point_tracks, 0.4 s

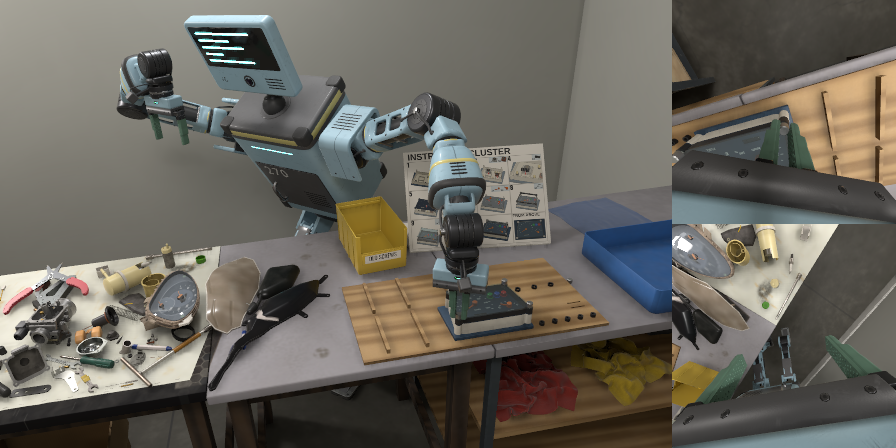R -475 -250 1468, 7 89 46, -81 -22 55, 110. L 274 196 1134, 7 88 47, -93 -11 35, 13. Base. Camera 792, -7 -89 -46
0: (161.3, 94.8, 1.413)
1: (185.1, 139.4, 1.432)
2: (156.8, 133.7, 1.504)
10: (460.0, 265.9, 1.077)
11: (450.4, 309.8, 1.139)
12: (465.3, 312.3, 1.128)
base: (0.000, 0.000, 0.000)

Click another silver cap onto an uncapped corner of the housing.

0: (161.3, 94.8, 1.414)
1: (185.1, 139.4, 1.432)
2: (156.8, 133.7, 1.504)
10: (460.1, 265.0, 1.076)
11: (447.1, 308.5, 1.141)
12: (468.8, 312.1, 1.124)
